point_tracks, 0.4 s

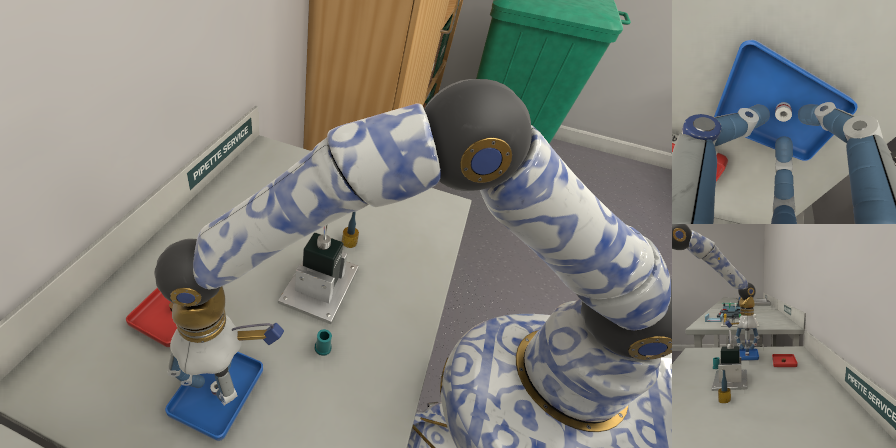R -184 235 648, -9 72 69, -38 61 -69, 31, tips 0 -24 146, 21 12 146, -20 12 146. Base. Camera 1433, 9 -72 -69
0: (204.2, 334.9, 0.565)
1: (223.4, 363.5, 0.665)
2: (203.8, 392.7, 0.630)
3: (0.000, -0.024, 0.146)
4: (0.021, 0.012, 0.146)
5: (-0.020, 0.012, 0.146)
base: (0.000, 0.000, 0.000)

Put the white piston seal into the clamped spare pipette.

0: (206.0, 338.6, 0.572)
1: (224.7, 366.3, 0.672)
2: (205.5, 395.3, 0.637)
3: (0.000, -0.023, 0.147)
4: (0.020, 0.012, 0.147)
5: (-0.020, 0.012, 0.147)
